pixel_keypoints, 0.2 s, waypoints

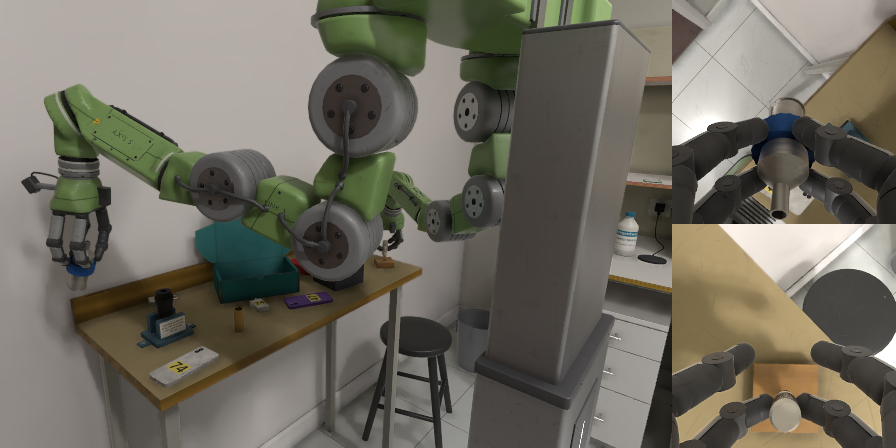R 161 68 1417, -8 72 69, 99 -2 14, 35, tips 18 -26 146, 18 25 147, -18 14 143, -18 -13 143. L -457 58 758, -15 94 30, -2 -30 95, 14, tips 21 12 144, 18 -18 146, -18 -18 146, -18 17 146. Base. Camera 492, 2 -97 -25

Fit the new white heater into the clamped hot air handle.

R550472485537513486552512486t500500500i500500500m500483492r500517492 L244451499250544491244550508t497471482i500546468m500544469r500456470 B500500500
